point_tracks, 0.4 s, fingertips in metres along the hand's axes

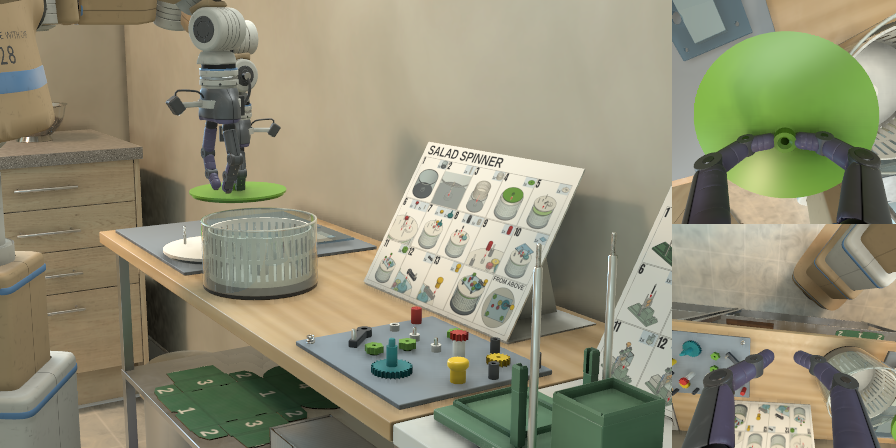R -180 -66 1533, 0 98 21, -54 -18 82, 22, tips 0 -19 146, 0 19 146. L -200 -69 2001, -1 97 23, 22 22 -95, 17, tips 0 18 129, 0 -16 130. Base. Camera 500, -1 -98 -21
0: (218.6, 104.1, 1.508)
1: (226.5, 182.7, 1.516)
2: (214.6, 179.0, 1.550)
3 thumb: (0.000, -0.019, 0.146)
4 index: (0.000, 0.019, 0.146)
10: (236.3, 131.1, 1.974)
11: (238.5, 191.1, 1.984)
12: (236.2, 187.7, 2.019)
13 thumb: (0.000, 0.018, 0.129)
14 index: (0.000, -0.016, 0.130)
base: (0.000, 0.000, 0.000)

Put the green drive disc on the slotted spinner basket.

0: (218.4, 104.2, 1.508)
1: (226.4, 182.9, 1.515)
2: (214.3, 179.0, 1.550)
3 thumb: (0.000, -0.020, 0.146)
10: (252.6, 137.9, 1.858)
11: (252.4, 200.9, 1.873)
12: (254.3, 198.6, 1.895)
13 thumb: (0.000, 0.010, 0.125)
14 index: (0.000, -0.002, 0.122)
